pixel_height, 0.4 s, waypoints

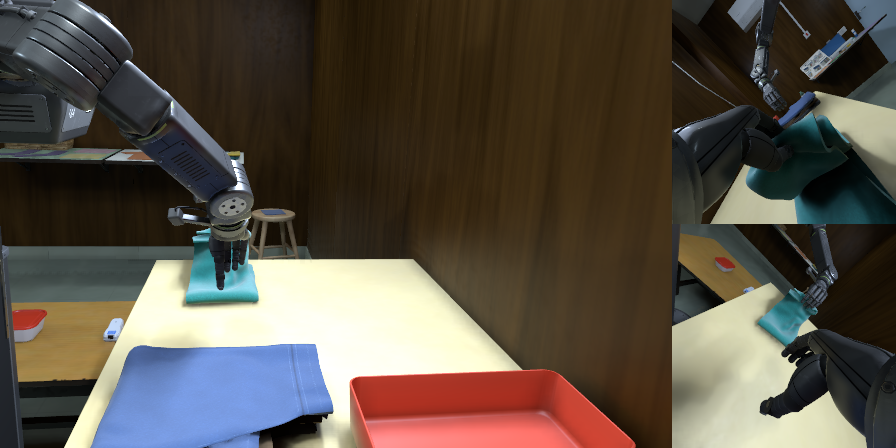R -186 321 951, -1 100 6, -16 -6 99, 64, tips 12 1 105, 18 78 105, 3 78 105, -11 78 102, -23 77 91. L -247 339 1275, 9 85 -52, -14 53 84, 0, tips 15 -40 101, 19 -54 106, 4 -51 105, -11 -45 102, -23 -46 92. Base. Camera 454, 1 23 97, 100 -4 0

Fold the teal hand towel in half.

R221272114497499499501t500500500m500500500l499502499 L222251070496500500499t504472480i497526489m500512494r500500500l500500500
